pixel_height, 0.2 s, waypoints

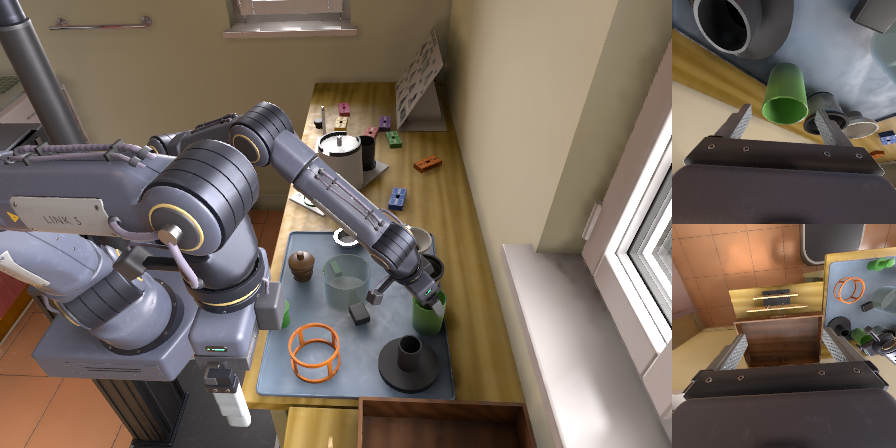R -111 431 281, 0 100 0, 7 0 100, 110. L 158 787 668, 36 90 22, -52 0 85, 92. Base. Camera 909, -3 65 76, 100 5 0

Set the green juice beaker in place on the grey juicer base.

R250361478500500500500 L423295121 B500500500
